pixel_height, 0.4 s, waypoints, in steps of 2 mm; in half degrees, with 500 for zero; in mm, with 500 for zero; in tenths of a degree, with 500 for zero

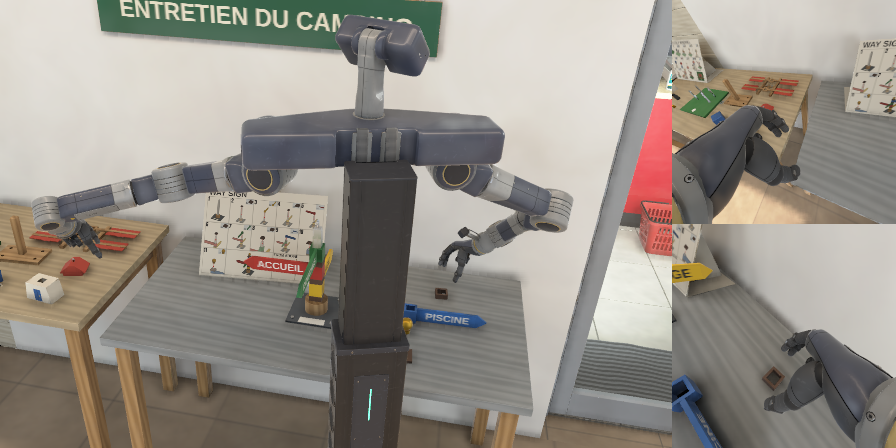R 397 1083 1692, -35 93 -10, -26 0 96, 80, tips 15 -1 125, 23 94 125, 7 94 126, -10 40 66, -21 39 60. L -629 899 1472, 38 90 20, 47 0 -88, 56, tips 15 -12 125, 24 -82 125, 6 -83 125, -10 -40 66, -21 -40 59. Base. Camera 1938, 1 48 88, 100 -3 0

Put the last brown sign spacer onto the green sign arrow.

R452277407500538501499t500501500m500500500r500500500l500500500 L095246520500500500501t500500500i500499500m500500500r500500500l500500500 B500500500
